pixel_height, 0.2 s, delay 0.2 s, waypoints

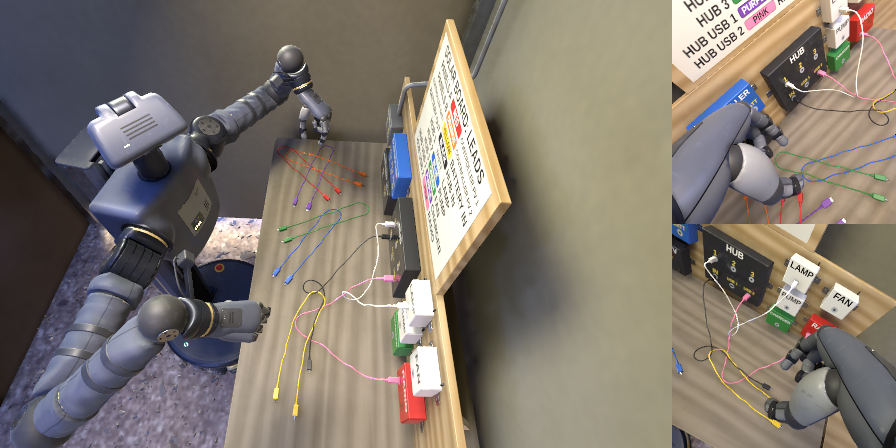R -149 754 268, -2 97 26, 100 0 6, 24, tips 15 20 125, 15 74 125, 6 43 74, -10 40 66, -22 39 59. L -35 755 819, -12 96 -24, -90 0 44, 24, tips 15 -20 125, 16 -74 126, 6 -44 74, -10 -41 66, -21 -39 60. Base. Camera 1116, 4 83 56, 100 -5 0

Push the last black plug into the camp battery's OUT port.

R249315362500500500500t500500500i501499500m500500500r500500500l500500500 L307166341491489504501t500501500i500500500m500500500r500500500l500500500
